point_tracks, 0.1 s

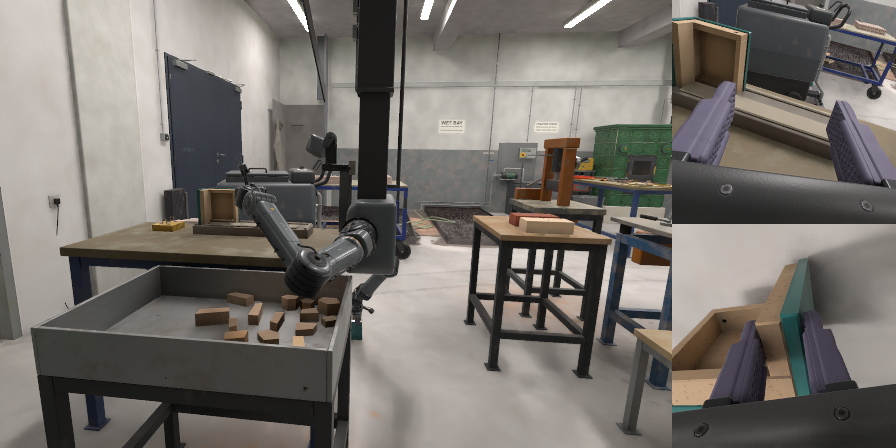R 135 588 2282, 8 77 63, -17 63 -75, 32. L -303 -117 1353, -17 -19 97, 99 -3 17, 72. Base. Camera 1141, 1 -98 -18
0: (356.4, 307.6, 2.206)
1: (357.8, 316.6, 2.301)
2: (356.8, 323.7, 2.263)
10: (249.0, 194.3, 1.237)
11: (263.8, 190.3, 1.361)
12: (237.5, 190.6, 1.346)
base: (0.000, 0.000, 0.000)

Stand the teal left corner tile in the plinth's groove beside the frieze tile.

0: (356.7, 306.7, 2.214)
1: (357.8, 317.2, 2.302)
2: (356.9, 322.8, 2.268)
10: (248.9, 194.2, 1.236)
11: (263.7, 190.3, 1.360)
12: (237.3, 190.6, 1.345)
